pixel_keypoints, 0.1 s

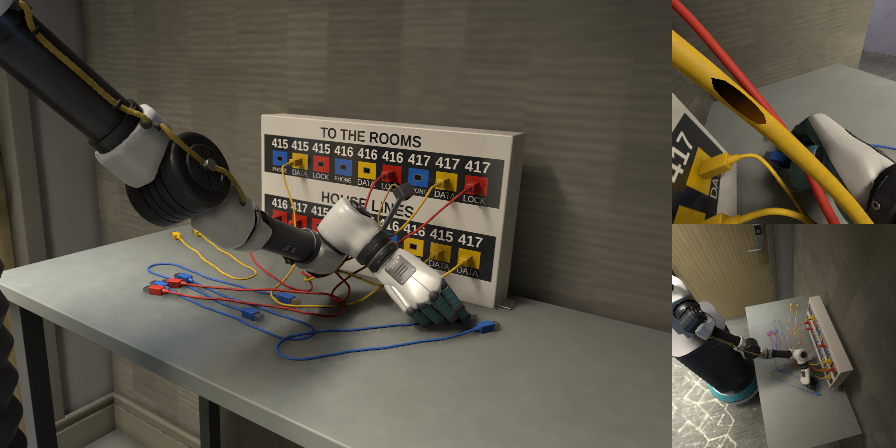R 191 139 866, 67 63 40, 32 25 -92, 15, tips 15 26 124, 15 68 125, 7 44 74, -10 40 66, -22 39 59. Base. Camera 1219, 3 -97 -26

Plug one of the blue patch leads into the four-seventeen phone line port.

R573561500612623502625637497t500500500i499501500m500500500r500500500l500500500 B500500500
